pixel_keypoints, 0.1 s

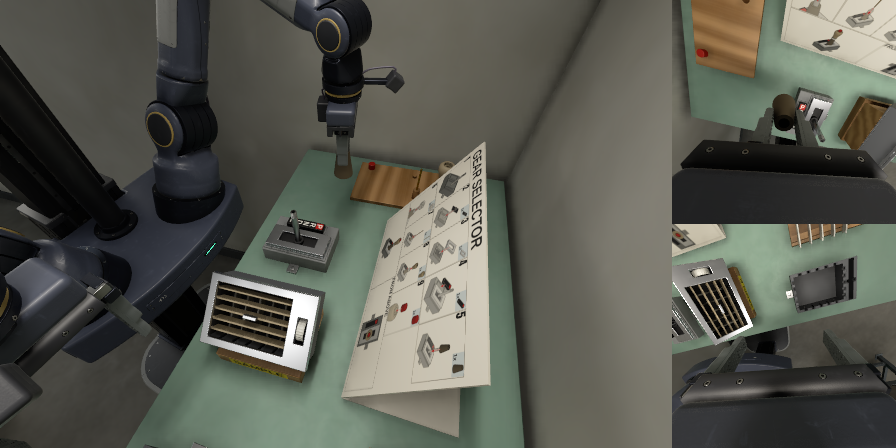R -236 147 288, 2 66 75, -45 68 -58, 110. L 15 -142 622, 3 66 75, -11 75 -65, 29. Base. Camera 592, -2 -66 -75

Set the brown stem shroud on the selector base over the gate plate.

R138656500305643500176847500 L480328463484419482485409453 B500500500
